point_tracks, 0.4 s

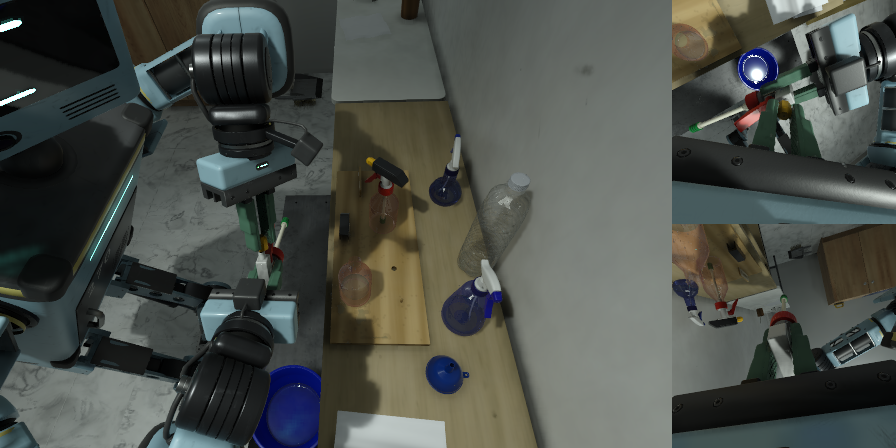R -101 68 521, 4 -49 87, -100 -2 3, 16. L -102 18 472, 2 87 49, -63 39 -67, 16. Base. Camera 720, -5 -58 -81
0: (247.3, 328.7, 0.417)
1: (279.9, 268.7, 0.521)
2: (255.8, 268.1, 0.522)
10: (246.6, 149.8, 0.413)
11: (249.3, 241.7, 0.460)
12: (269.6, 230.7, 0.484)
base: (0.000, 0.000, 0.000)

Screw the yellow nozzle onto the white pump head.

0: (247.3, 328.6, 0.417)
1: (274.6, 268.5, 0.521)
2: (261.1, 268.2, 0.522)
10: (246.7, 149.7, 0.413)
11: (254.0, 239.1, 0.465)
12: (265.4, 233.0, 0.479)
